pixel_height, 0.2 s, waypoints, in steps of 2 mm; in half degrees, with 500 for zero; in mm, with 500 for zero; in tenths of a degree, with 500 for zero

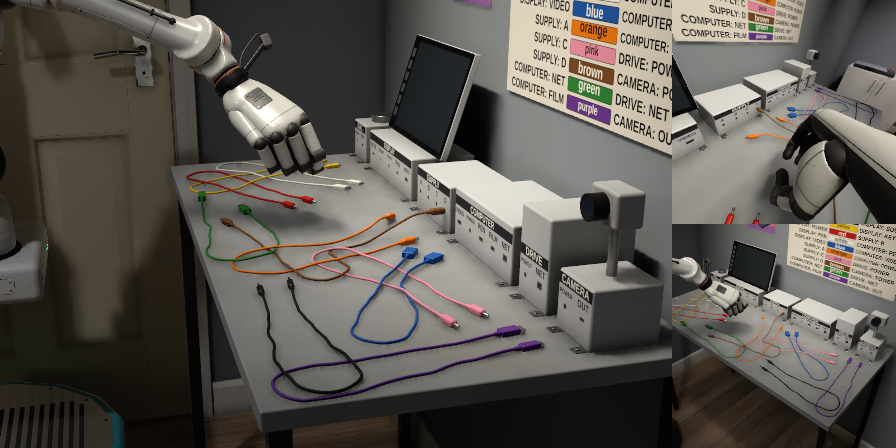R -59 438 1652, 34 91 24, 58 0 -81, 7, tips 24 46 155, 25 87 156, 9 62 105, -14 57 94, -31 55 84. Base. Camera 1327, 0 31 95, 100 1 0

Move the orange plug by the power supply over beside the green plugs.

R305172444500500500499t500500500i500499501m500500500r500500499l500501500 B500500500
